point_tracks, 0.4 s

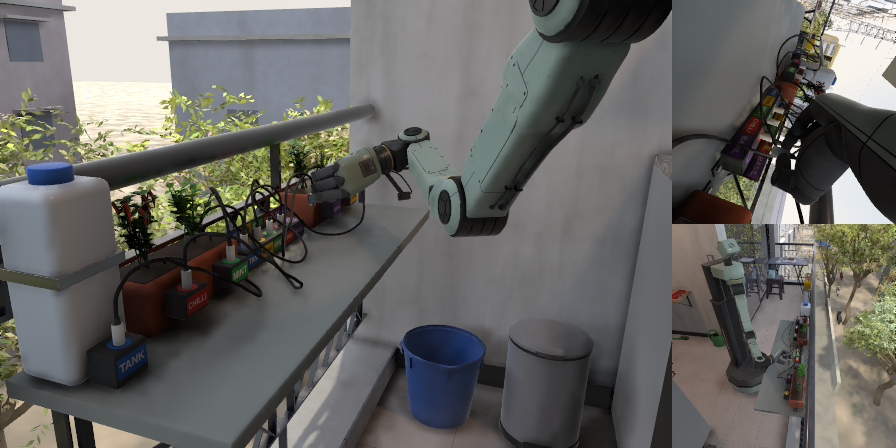R -58 -58 1168, -89 29 34, -28 23 -93, 0, tips 23 42 129, 25 68 131, 8 54 76, -13 52 67. Base. Camera 371, 0 -96 -28
0: (358.7, 178.3, 1.127)
1: (309.8, 195.2, 1.177)
2: (306.8, 196.9, 1.159)
3: (0.023, 0.042, 0.129)
4: (0.025, 0.068, 0.131)
5: (0.008, 0.054, 0.076)
6: (-0.013, 0.052, 0.067)
base: (0.000, 0.000, 0.000)

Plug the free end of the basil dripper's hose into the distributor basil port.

0: (341.8, 182.0, 1.142)
1: (294.5, 198.6, 1.194)
2: (291.2, 200.4, 1.175)
3: (0.026, 0.060, 0.119)
4: (0.028, 0.051, 0.120)
